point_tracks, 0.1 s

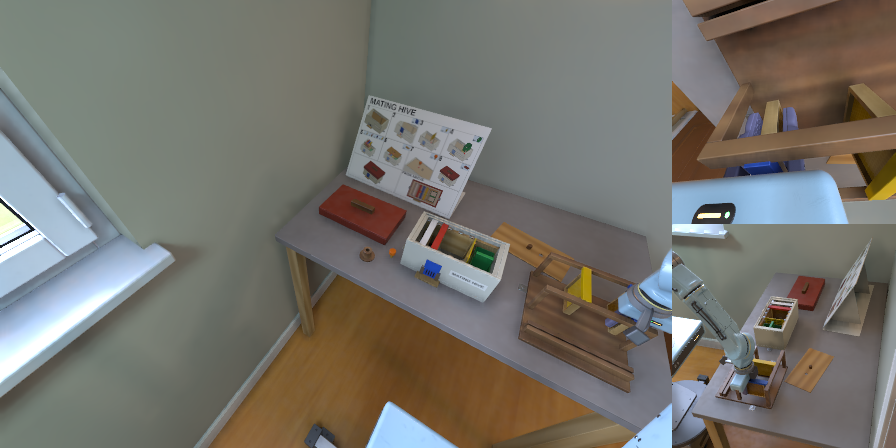R 619 220 621, 0 70 72, -84 -39 38, 25. Base. Camera 640, 0 -70 -72
0: (658.6, 294.1, 0.535)
1: (626.0, 327.2, 0.612)
2: (601.4, 316.6, 0.629)
base: (0.000, 0.000, 0.000)

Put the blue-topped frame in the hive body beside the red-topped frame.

0: (658.2, 295.6, 0.537)
1: (625.8, 328.4, 0.614)
2: (601.3, 317.8, 0.632)
